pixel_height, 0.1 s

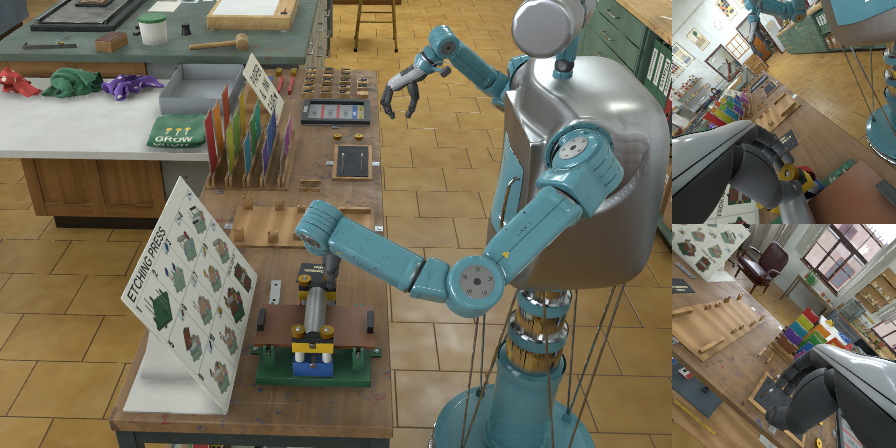R 176 739 1747, 0 100 0, -100 0 4, 27, tips 14 26 124, 21 68 125, 4 68 125. L -10 824 1113, 1 100 2, 0 2 -100, 23, tips 16 -28 124, 24 -66 125, 6 -66 124. Base. Camera 949, 0 53 85, 100 0 0

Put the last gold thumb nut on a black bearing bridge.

R399113210500500500501t500500500i500500500m500500500 L330276125499500500506t500503500i500497500m500497500 B500500500
